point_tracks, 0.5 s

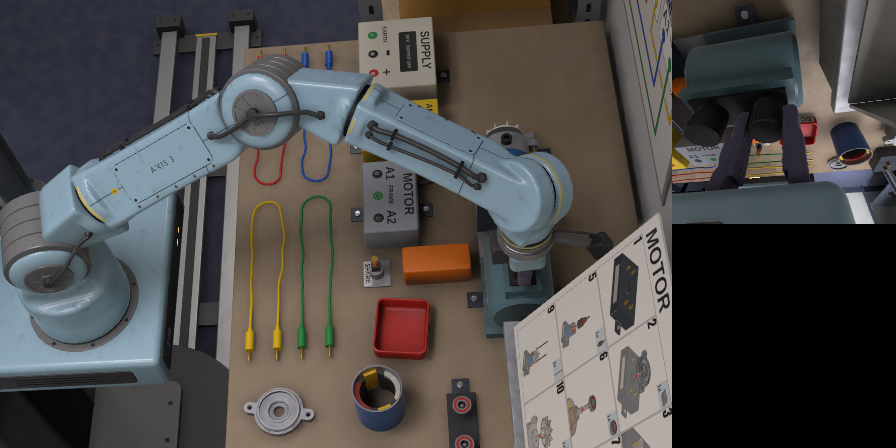R 244 65 1454, 12 53 84, 7 84 -54, 27. Camera 1434, -11 -52 -84
0: (525.2, 224.2, 1.353)
1: (519.8, 257.2, 1.466)
2: (525.6, 288.6, 1.441)

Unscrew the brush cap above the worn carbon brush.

0: (533.2, 218.1, 1.356)
1: (518.3, 261.8, 1.463)
2: (542.5, 273.3, 1.450)
